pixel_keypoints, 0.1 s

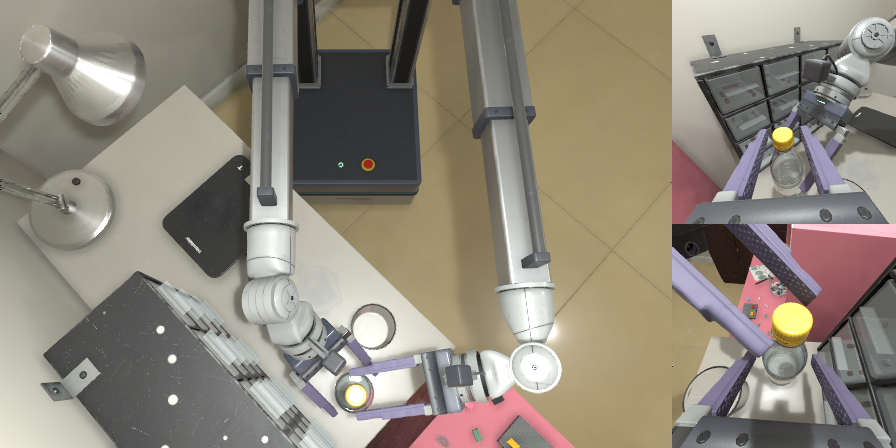R 24 265 802, 47 68 56, -73 66 -18, 80. L 37 243 715, -92 24 30, -16 -95 27, 48. Camera 974, 0 -28 -96

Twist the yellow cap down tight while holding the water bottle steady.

R461657507522688503477754504 L631726494542709486550783486
